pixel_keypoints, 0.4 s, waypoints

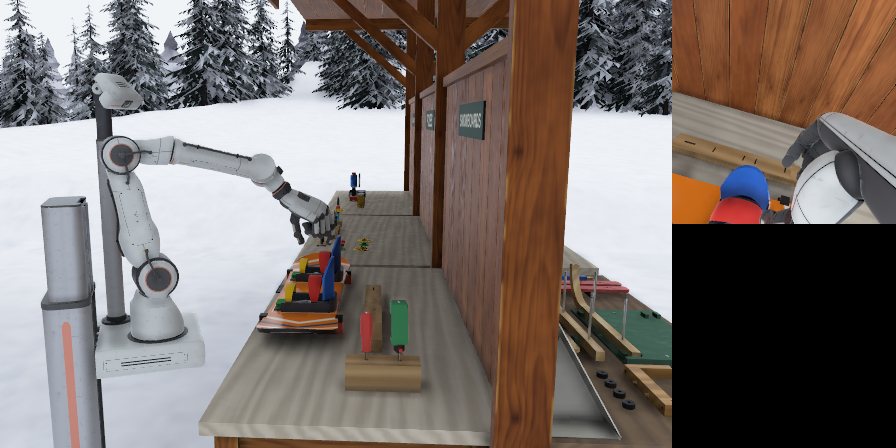R -68 50 1964, 9 86 50, 98 2 -20, 45, tips 21 21 177, 21 112 178, 9 62 106, -14 57 94, -30 56 84. Base. Camera 677, 0 -99 -17

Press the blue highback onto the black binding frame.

done
